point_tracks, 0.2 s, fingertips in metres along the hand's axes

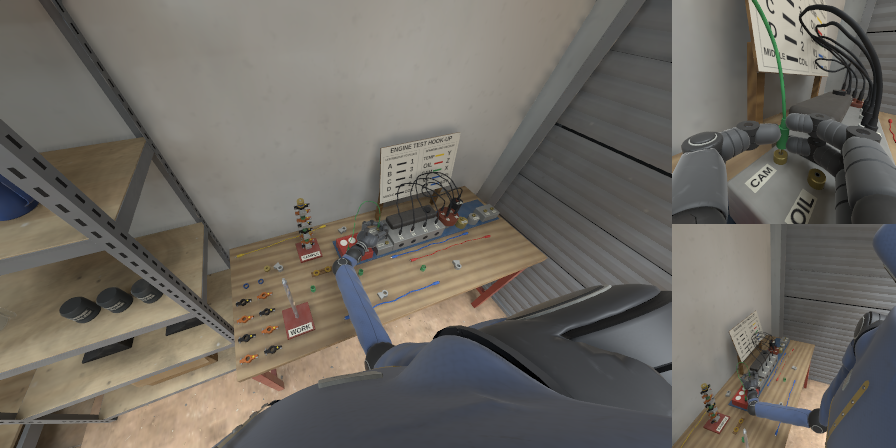R 236 -1 1211, 58 -58 56, 81 40 -42, 5, tips 0 -15 157, 15 11 159, -15 13 160. Base. Camera 1011, 0 -66 -75
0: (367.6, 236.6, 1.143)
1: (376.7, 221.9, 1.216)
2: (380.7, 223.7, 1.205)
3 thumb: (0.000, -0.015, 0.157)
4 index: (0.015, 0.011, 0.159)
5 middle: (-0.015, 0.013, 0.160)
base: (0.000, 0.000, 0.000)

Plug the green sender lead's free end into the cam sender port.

0: (367.4, 237.4, 1.147)
1: (376.8, 222.9, 1.219)
2: (380.1, 224.4, 1.211)
3 thumb: (0.000, -0.001, 0.149)
4 index: (0.015, 0.000, 0.153)
5 middle: (-0.015, 0.000, 0.153)
